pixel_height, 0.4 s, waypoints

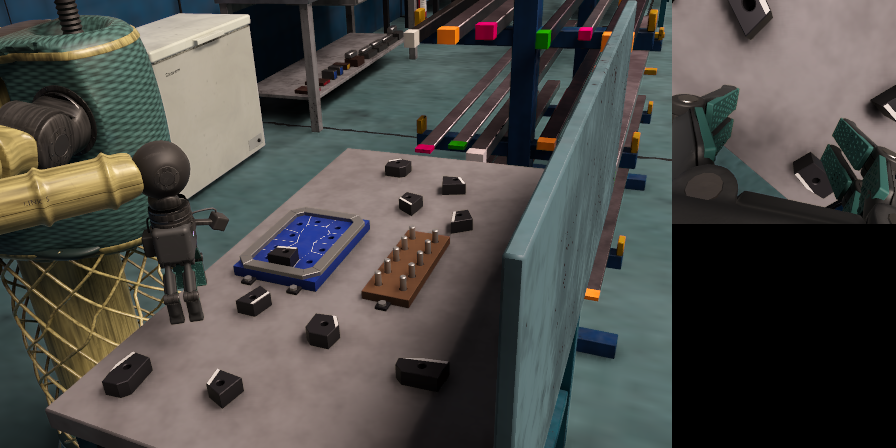R -289 603 918, 1 100 -1, 12 -1 -99, 94. Base. Camera 687, -4 47 88, 100 8 0

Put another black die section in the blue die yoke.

R136339072501517501500 B500500500
